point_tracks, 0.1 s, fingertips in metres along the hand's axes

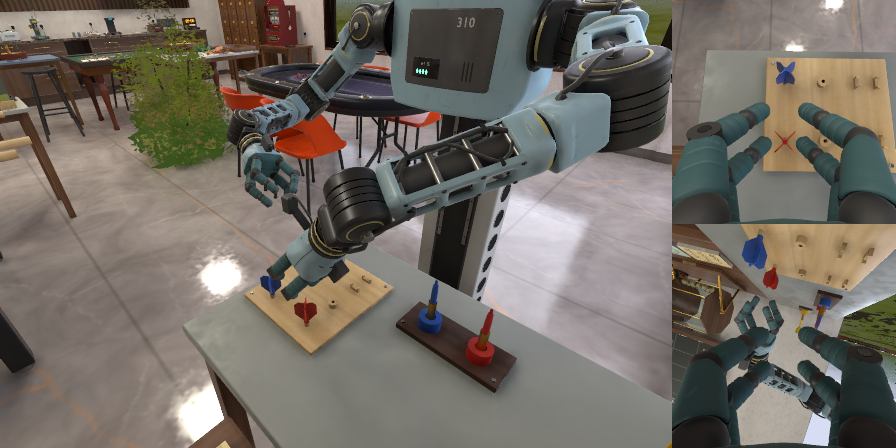R -112 -59 706, 46 73 -50, 78 -6 63, 25, tips 19 -21 131, 19 21 131, -19 21 131, -19 -21 131. L -63 87 575, -39 49 78, 71 -39 59, 24, tips 19 20 131, 19 -20 131, -19 -20 131, -19 20 131. Base. Camera 487, -2 -85 -53
0: (257.9, 155.2, 0.766)
1: (268.7, 193.5, 0.692)
2: (288.6, 193.4, 0.720)
3 thumb: (0.019, -0.021, 0.131)
4 index: (0.019, 0.021, 0.131)
5 middle: (-0.019, 0.021, 0.131)
6 ring: (-0.019, -0.021, 0.131)
10: (323.1, 243.7, 0.481)
11: (306.5, 270.0, 0.588)
12: (285.5, 282.9, 0.562)
13 thumb: (0.019, 0.020, 0.131)
14 index: (0.019, -0.020, 0.131)
15 middle: (-0.019, -0.020, 0.131)
16 ring: (-0.019, 0.020, 0.131)
base: (0.000, 0.000, 0.000)

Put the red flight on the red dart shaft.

0: (257.7, 155.3, 0.766)
1: (268.6, 193.5, 0.692)
2: (288.4, 193.4, 0.720)
3 thumb: (0.019, -0.022, 0.131)
4 index: (0.019, 0.020, 0.131)
10: (323.6, 245.0, 0.483)
11: (307.0, 271.0, 0.590)
12: (286.1, 283.9, 0.564)
15 middle: (-0.019, -0.020, 0.132)
